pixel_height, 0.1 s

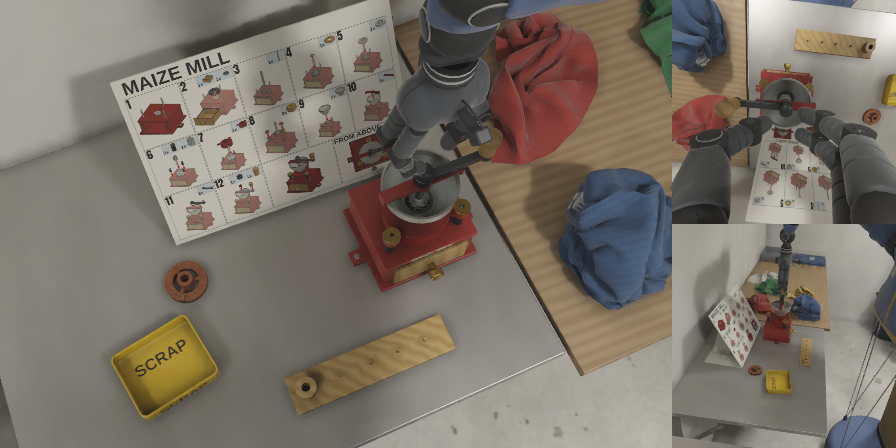R 114 915 503, 0 100 0, -90 0 -43, 30, tips 0 -27 177, 15 26 178, -15 26 178. Base. Camera 1213, -1 92 40, 100 1 0

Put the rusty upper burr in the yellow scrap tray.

R431146298500500500510t500491503i500509503m500509503 B500500500
